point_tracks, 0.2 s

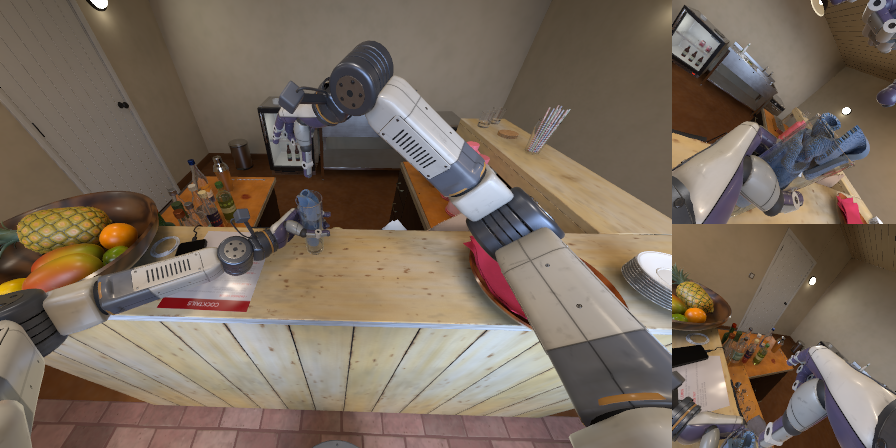R -96 -148 480, -27 60 75, -65 -69 32, 71, tips 15 -12 123, 15 106 123, 6 44 75, -10 40 66, -21 39 60. L -29 -7 578, 100 2 9, 6 66 -75, 30, tips 14 -6 124, 29 -58 128, 4 -44 124, -12 -55 121, -28 -73 110. Base. Head 2 42. Camera 1583, 0 -74 -67
0: (298.7, 96.5, 0.390)
1: (303.1, 167.0, 0.465)
2: (278.2, 141.7, 0.494)
3: (0.015, -0.012, 0.123)
4: (0.015, 0.106, 0.123)
5: (0.006, 0.044, 0.075)
6: (-0.010, 0.040, 0.066)
7: (-0.021, 0.039, 0.060)
10: (276.2, 219.7, 0.567)
11: (323.8, 227.0, 0.559)
12: (323.4, 214.3, 0.596)
13: (0.014, -0.006, 0.124)
14: (0.029, -0.058, 0.128)
15: (0.004, -0.044, 0.124)
16: (-0.012, -0.055, 0.121)
17: (-0.028, -0.073, 0.110)
base: (0.000, 0.000, 0.000)
head: (0.034, 0.733)

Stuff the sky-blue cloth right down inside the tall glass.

0: (298.7, 96.6, 0.390)
1: (303.1, 167.0, 0.465)
2: (278.3, 141.7, 0.495)
4: (0.015, 0.106, 0.124)
5: (0.006, 0.044, 0.074)
10: (276.4, 219.0, 0.569)
11: (323.7, 224.3, 0.567)
12: (323.5, 215.5, 0.593)
13: (0.017, -0.030, 0.123)
14: (0.020, -0.036, 0.120)
15: (0.004, -0.041, 0.122)
17: (-0.028, -0.073, 0.109)
